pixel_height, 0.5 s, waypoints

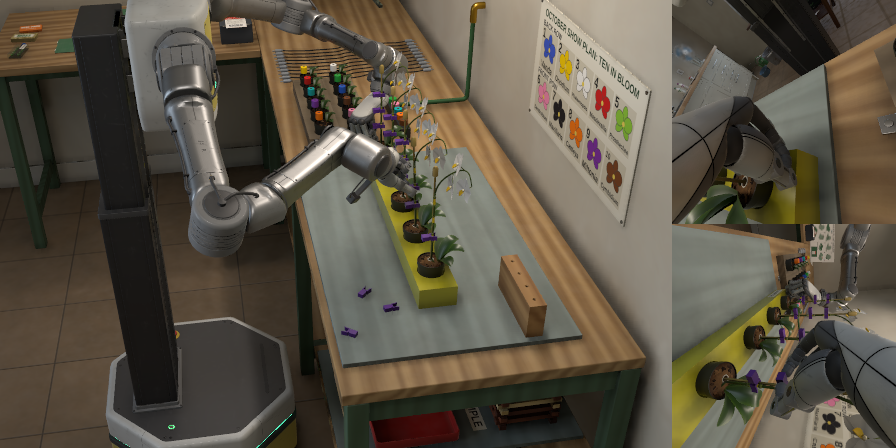R 149 967 1634, 69 70 19, -26 -1 97, 2, tips 18 41 122, 18 68 124, 7 49 67, -11 47 60. L 67 1099 2086, 14 98 -15, 78 -1 63, 0, tips 19 -46 120, 20 -55 121, 7 -49 67, -11 -47 60. Base. Camera 1163, -1 54 84, 100 2 0

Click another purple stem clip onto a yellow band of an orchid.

R409187196500500500511t499490500i499504499m500498511r500498509 L366148054500500500500t503473487i505523485m500501501r500500500 B500500500
